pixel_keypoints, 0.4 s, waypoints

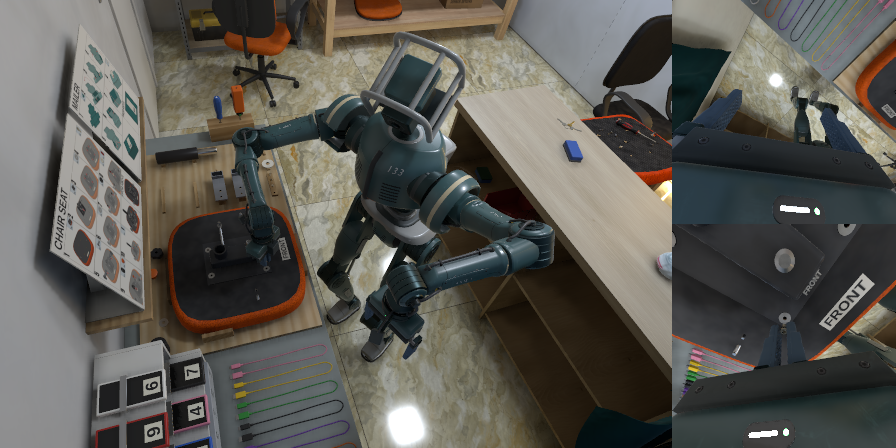R -220 113 1346, -7 62 78, 48 -66 57, 10. L 115 242 959, -7 62 78, -66 -62 43, 110. Base. Camera 1277, 7 -62 -78

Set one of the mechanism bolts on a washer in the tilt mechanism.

R428522514428560513432553509 B500500500
